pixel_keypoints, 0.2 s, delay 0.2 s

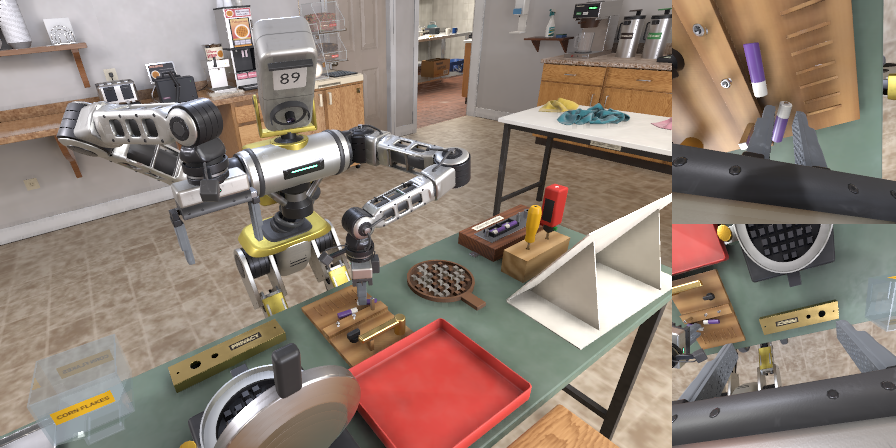R -190 34 680, 8 88 47, -85 30 -43, 110. L 65 182 995, 7 88 47, -3 -47 88, 21. Base. Camera 671, -8 -88 -47

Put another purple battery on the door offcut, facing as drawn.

R373431500 L523551505524604505525619505 B500500500
